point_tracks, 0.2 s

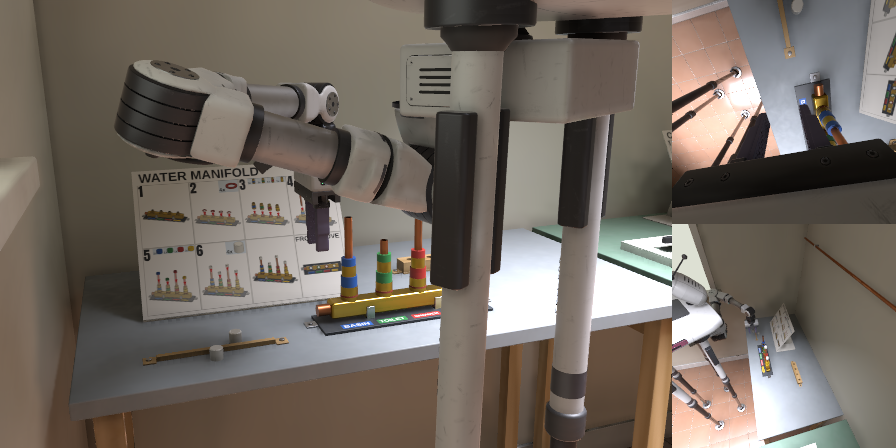R -30 27 1083, 2 97 25, -31 -23 92, 40. Base. Camera 1292, -2 -97 -24
0: (314.7, 167.5, 1.053)
1: (322.2, 243.6, 1.055)
2: (311.7, 234.5, 1.111)
base: (0.000, 0.000, 0.000)

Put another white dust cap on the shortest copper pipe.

0: (289.6, 187.6, 1.049)
1: (303.3, 262.8, 1.056)
2: (281.0, 255.0, 1.100)
